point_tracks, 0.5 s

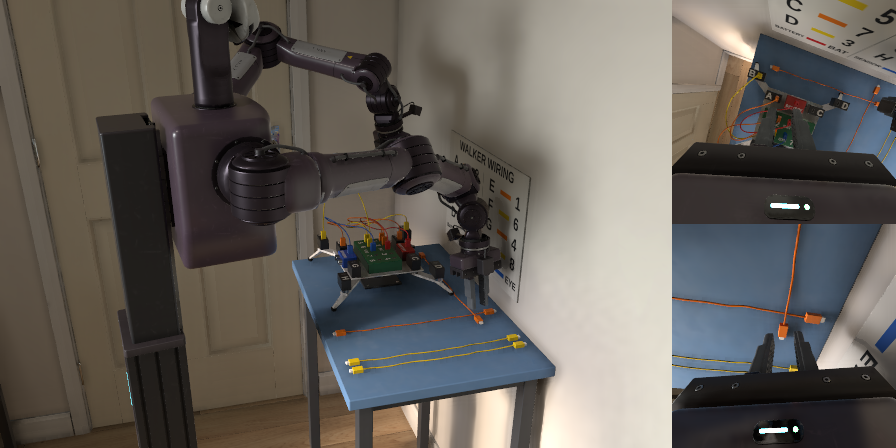R 325 178 1486, 10 97 23, 88 -19 43, 25. L 167 -126 1655, 26 84 48, 46 33 -82, 19. Base. Camera 789, -2 -92 -38
0: (474.0, 250.7, 1.458)
1: (468.9, 303.1, 1.476)
2: (484.3, 298.3, 1.496)
10: (389.9, 131.5, 1.598)
11: (404.3, 176.0, 1.639)
12: (396.0, 171.9, 1.671)
base: (0.000, 0.000, 0.000)

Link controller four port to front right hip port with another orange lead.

0: (475.1, 251.5, 1.456)
1: (469.8, 304.0, 1.474)
2: (485.3, 299.2, 1.493)
10: (390.9, 131.6, 1.594)
11: (405.1, 176.2, 1.636)
12: (396.8, 172.1, 1.668)
base: (0.000, 0.000, 0.001)
